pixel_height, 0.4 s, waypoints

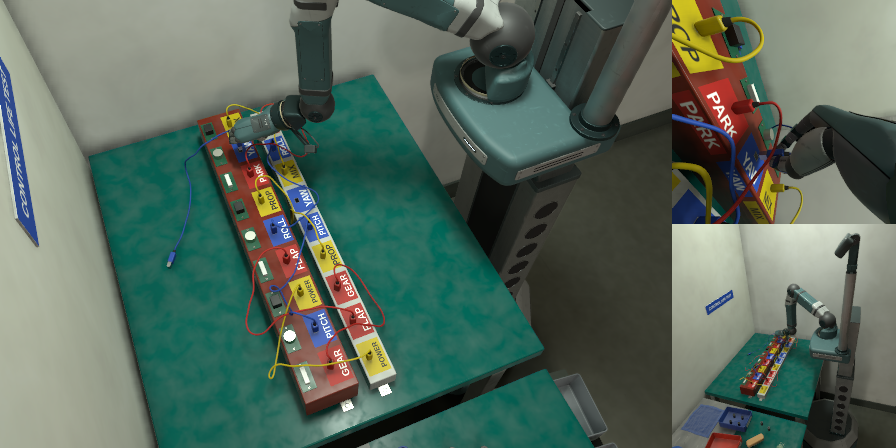R -225 1115 977, -44 79 43, -87 -25 -42, 1, tips 15 36 124, 16 58 125, 6 45 63. Base. Camera 1226, 0 83 55, 100 0 0

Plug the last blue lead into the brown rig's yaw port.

R238138110482512493499t501513496i502487496m500500500 B500500500
